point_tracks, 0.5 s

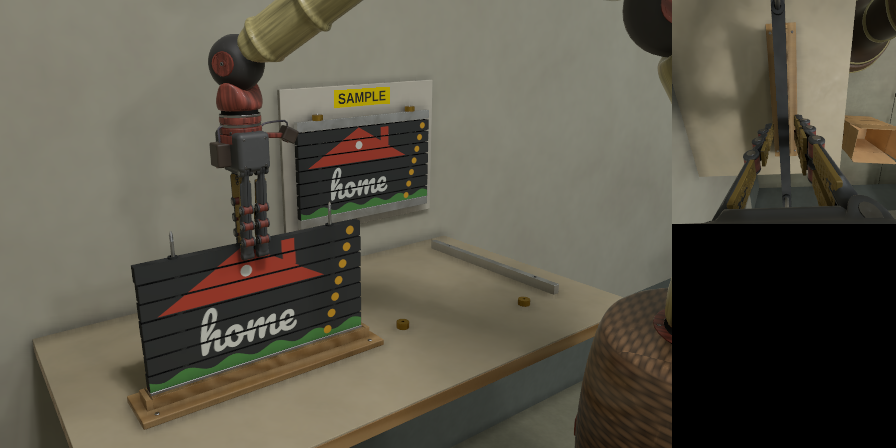R -141 28 957, 2 96 29, 55 23 -80, 33. Base. Camera 538, -2 -96 -29
0: (242.5, 167.0, 0.922)
1: (240.3, 236.4, 0.978)
2: (254.5, 244.7, 0.936)
base: (0.000, 0.000, 0.000)

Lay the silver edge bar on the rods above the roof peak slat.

0: (247.4, 139.7, 0.917)
1: (245.3, 211.1, 0.973)
2: (259.3, 218.4, 0.930)
